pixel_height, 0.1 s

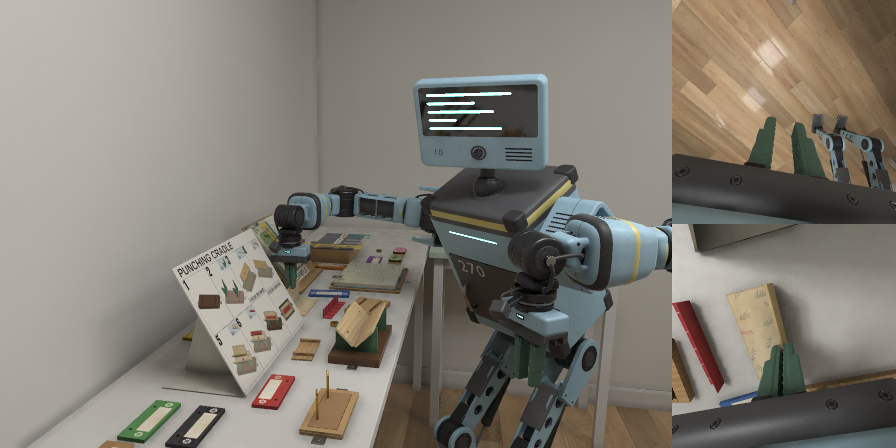R -138 493 1570, 0 100 0, -97 0 23, 2. L 317 423 839, 0 100 1, -37 0 93, 20. Base. Camera 562, 0 19 98, 100 1 0

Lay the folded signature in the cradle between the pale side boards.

R290275096500500500498 L527374139 B500500500
